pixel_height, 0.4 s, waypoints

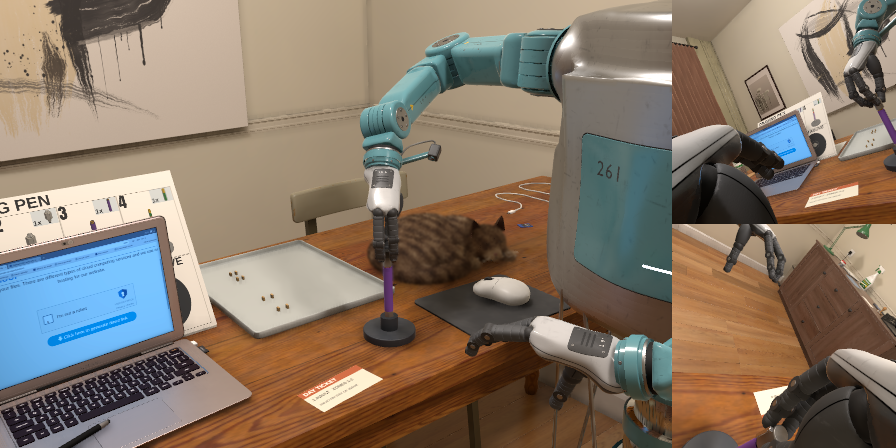R 71 381 1010, 0 100 0, -20 0 -98, 10, tips 13 33 125, 25 56 125, 6 60 125. L 202 421 693, -39 74 54, 78 58 -23, 96, tips 15 12 123, 21 -106 124, 4 -106 125. Base. Camera 535, -1 31 95, 100 4 0

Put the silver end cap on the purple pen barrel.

R387251153500501500519t501489500i500515500m500512500 L516371113500500500500 B500500500
